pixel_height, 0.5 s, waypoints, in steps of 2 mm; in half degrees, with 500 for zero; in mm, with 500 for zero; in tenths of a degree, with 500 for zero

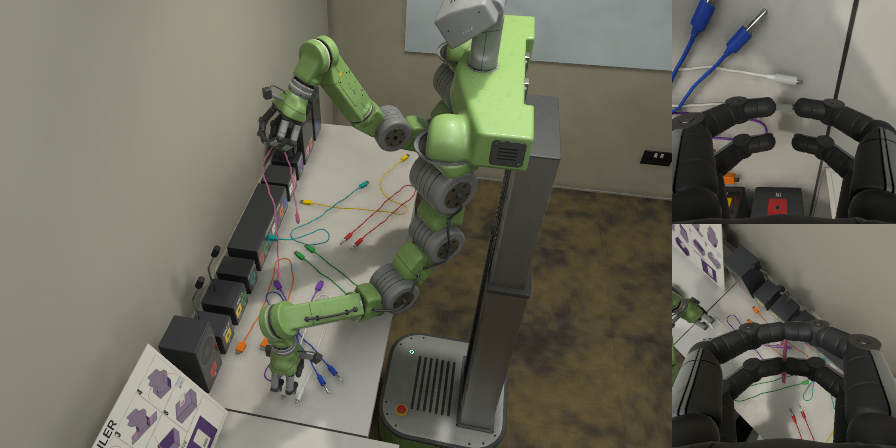R -202 880 1193, -53 78 -32, -50 1 87, 0, tips 18 -4 131, 18 5 131, -18 7 131, -18 -7 131. L -170 1325 803, 0 100 0, -23 0 -97, 14, tips 18 15 131, 18 -15 130, -18 -15 131, -18 15 131. Base. Camera 2249, -3 70 72, 100 4 0

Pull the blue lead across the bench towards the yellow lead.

R268145684500500500501t500517486i500474478m500475480r500526480 L289379462500500500501t500500500i500499500m500500500r500501500 B500500500
